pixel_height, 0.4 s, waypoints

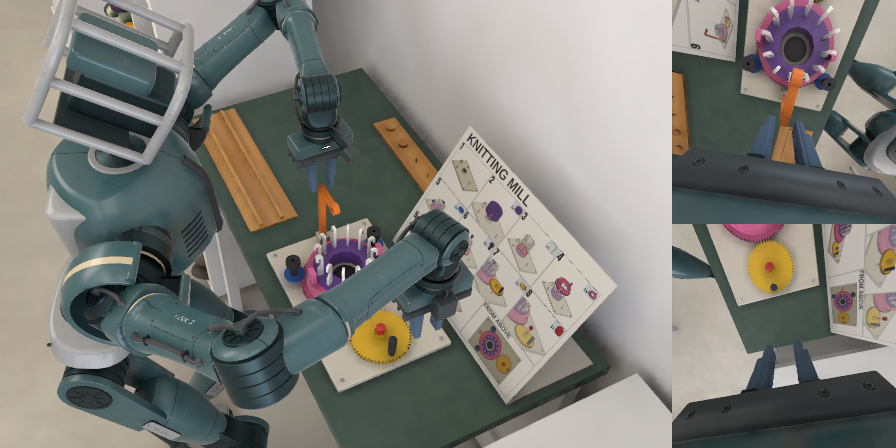R 137 922 615, 0 100 0, 91 0 42, 26. L -30 949 959, 0 100 0, -90 0 -43, 25. Base. Camera 1143, 0 74 67, 100 0 0

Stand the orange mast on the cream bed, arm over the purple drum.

R425324221500500501500 L310142229500500500500 B500500500
